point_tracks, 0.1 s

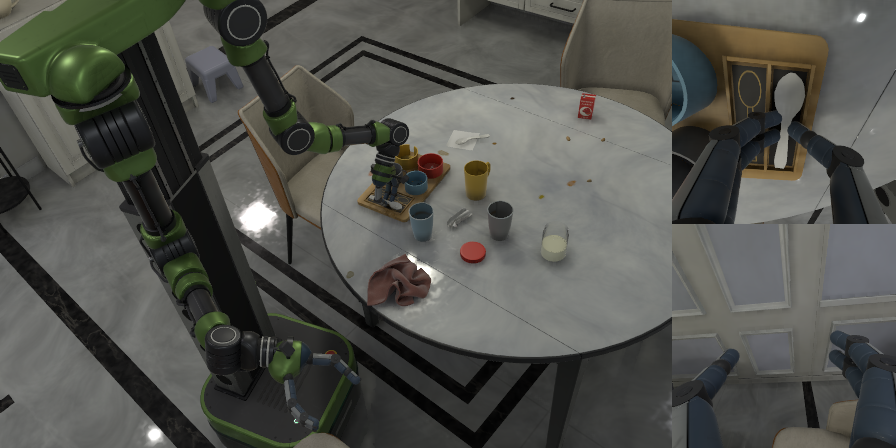R -6 332 1194, 74 57 -35, -67 60 -45, 100, tips 0 -59 145, 12 58 146, -12 58 146. L 162 -77 2024, 14 69 71, -58 63 -51, 6, tips 0 12 145, 12 -10 147, -12 -10 147. Base. Camera 2188, -15 -69 -71
0: (286.2, 357.8, 1.236)
1: (352.5, 376.3, 1.221)
2: (310.1, 422.1, 1.168)
3: (0.000, -0.059, 0.145)
4: (0.012, 0.058, 0.146)
5: (-0.012, 0.058, 0.146)
10: (382.3, 170.7, 1.939)
11: (383.4, 201.4, 2.018)
12: (387.8, 196.4, 2.031)
13: (0.000, 0.012, 0.145)
14: (0.012, -0.010, 0.147)
15: (-0.012, -0.010, 0.147)
base: (0.000, 0.000, 0.000)

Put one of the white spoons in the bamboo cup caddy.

0: (286.4, 357.9, 1.236)
1: (352.7, 376.4, 1.221)
2: (310.3, 422.2, 1.168)
10: (382.6, 170.4, 1.938)
11: (383.3, 201.5, 2.015)
12: (388.4, 195.7, 2.030)
13: (0.000, 0.014, 0.144)
14: (0.012, -0.014, 0.147)
15: (-0.012, -0.013, 0.147)
